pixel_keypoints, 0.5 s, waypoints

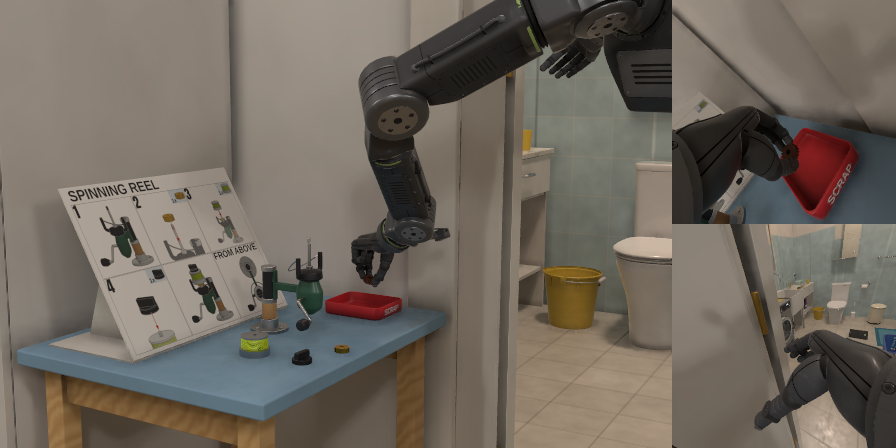R 400 -298 1745, -70 61 36, 33 -17 93, 81, tips 13 -10 103, 18 89 104, 3 90 105, -11 90 102, -24 88 86. L 65 98 1719, -18 88 43, 51 46 -73, 17, tips 13 -25 104, 20 -54 105, 5 -54 105, -9 -35 47, -18 -35 43. Base. Camera 437, 0 -99 -16

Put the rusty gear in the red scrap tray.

R760199500706264500712263500 L539499511533590510526582504t501488497i499506498m500504498r500500500l500500500 B500500500
